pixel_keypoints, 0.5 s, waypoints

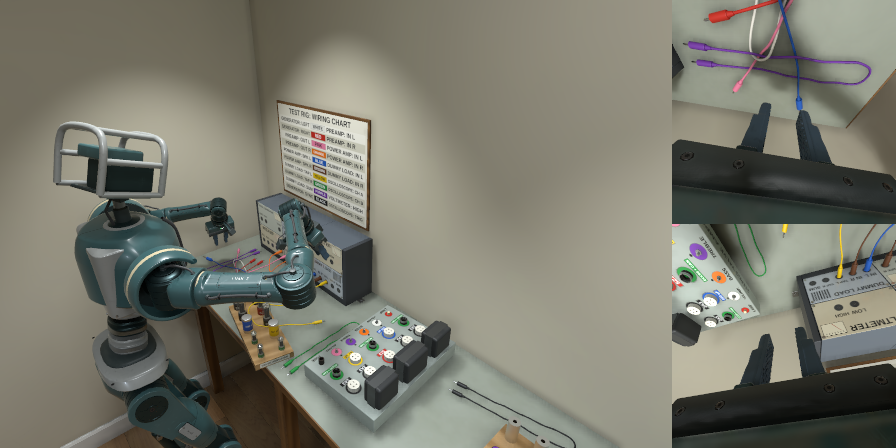R -46 94 1314, 40 63 66, -64 -33 70, 28. L -504 74 1781, -16 68 71, -83 30 -47, 32. Base. Camera 1779, -2 -90 -44

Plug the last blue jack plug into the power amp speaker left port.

R468508500 L374495536366527525376521532 B500500500
